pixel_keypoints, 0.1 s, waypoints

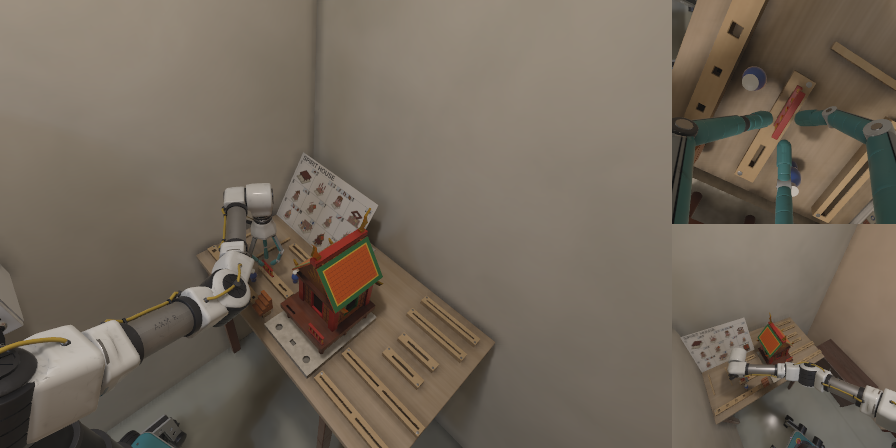R -244 130 1212, -7 72 69, 74 -42 53, 26, tips 0 -19 199, 16 9 200, -17 10 200. Base. Camera 1037, 7 -72 -69

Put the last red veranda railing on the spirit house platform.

R428518508424559506438548510t500500500i499500500m500500500 B500500500
